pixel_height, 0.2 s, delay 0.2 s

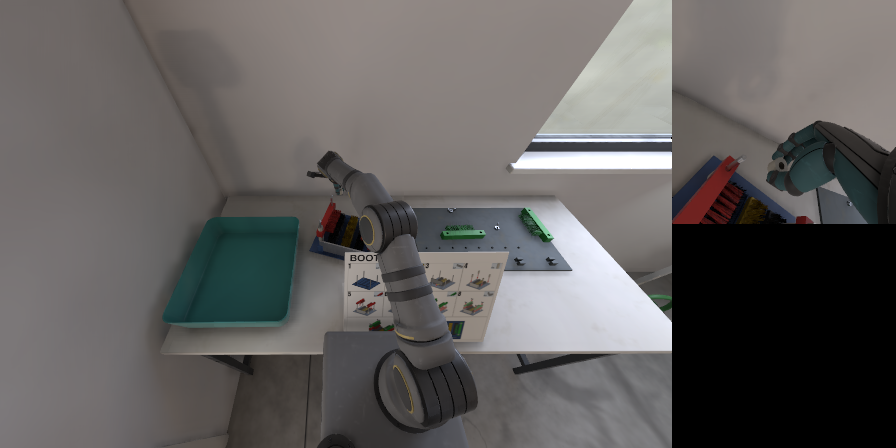R 16 576 653, 0 100 0, 40 0 92, 13, tips 13 27 104, 20 51 106, 5 53 105. Base. Head 0 50. Camera 749, 0 77 64, 100 0 0

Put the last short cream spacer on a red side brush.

R330190161501493500487t500507498i500496499m500497499
